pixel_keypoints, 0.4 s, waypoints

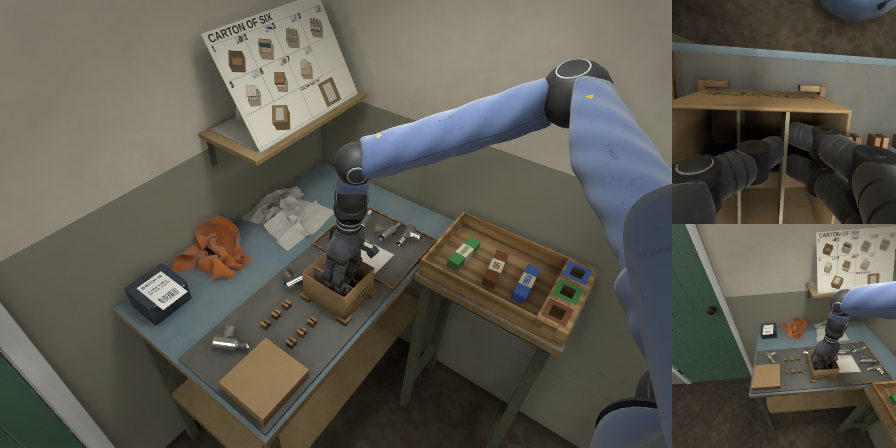R 18 151 1170, -6 80 59, -62 44 -65, 0, tips 0 -10 176, 15 10 177, -15 10 177. Base. Camera 988, 0 -75 -67

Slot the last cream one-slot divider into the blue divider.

R512531508508583503504589502t500510495i500491496m500491496 B500500500
